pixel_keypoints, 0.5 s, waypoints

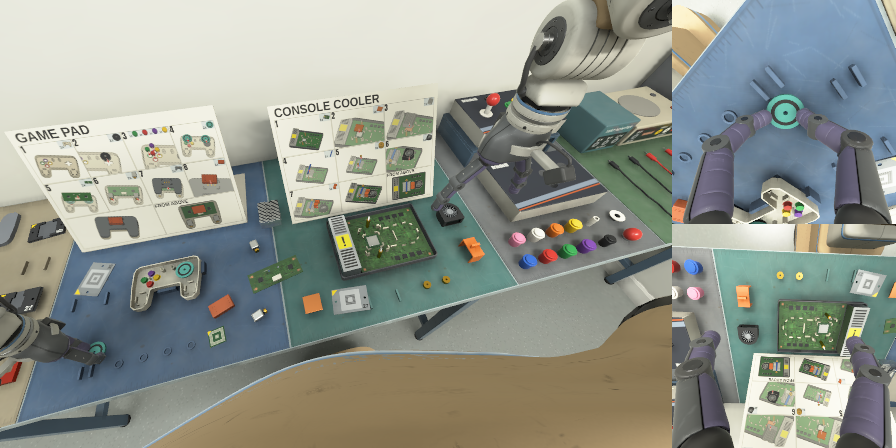R 242 -49 460, 0 55 83, -97 21 -14, 126, tips 0 -74 146, 0 74 147. L -509 263 555, 0 55 83, -92 -33 22, 24, tips 0 21 146, 0 -20 147. Base. Camera 627, 0 -55 -84

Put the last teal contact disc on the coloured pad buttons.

R679371500 L194669478245681479255691485t500491497i500514495 B500500500
